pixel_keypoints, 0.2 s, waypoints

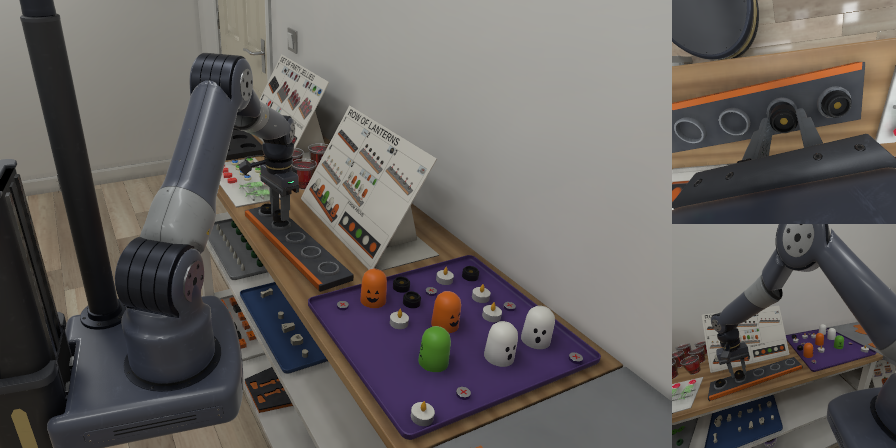R -144 -31 1455, -2 87 48, -59 -40 70, 37. Base. Camera 738, 2 -87 -48

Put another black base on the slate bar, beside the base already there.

R443424504449492506439482501 B500500500
